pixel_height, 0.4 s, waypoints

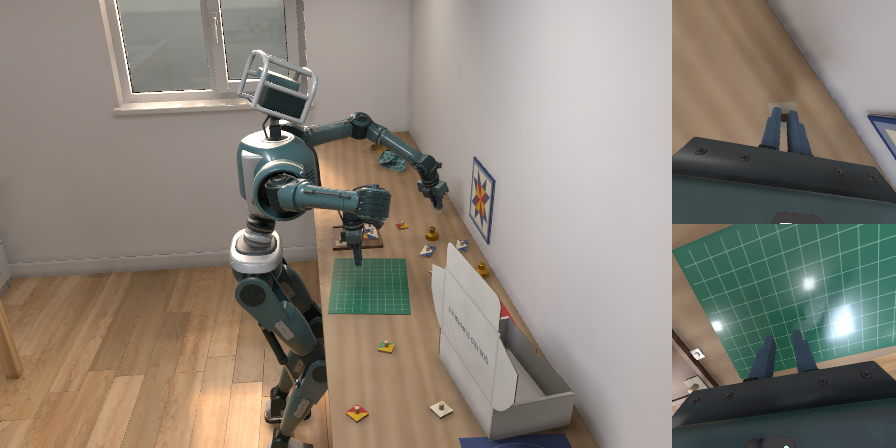R 45 956 1698, 11 99 -1, -11 0 -99, 25. L 369 957 2119, 30 91 29, 70 0 -71, 10. Base. Camera 1026, -1 44 90, 100 3 0

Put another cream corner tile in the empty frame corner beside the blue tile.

R372283069498509491500 L409213072499549501490 B500500500
